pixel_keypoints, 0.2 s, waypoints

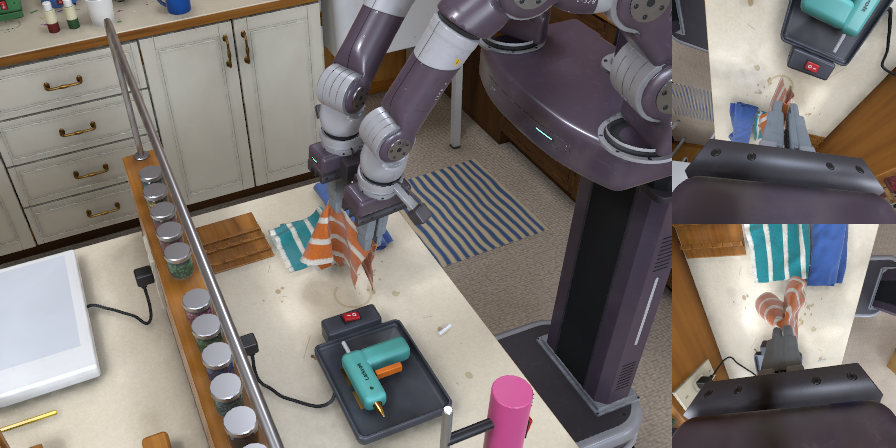R 4 -38 1273, -3 74 67, 86 -32 40, 2. L 55 24 1219, -8 68 73, -86 33 -40, 9. Base. Camera 1780, -4 -76 -64

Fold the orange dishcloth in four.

R506382493498468496507463495 L547444495530523498541515497 B500500500
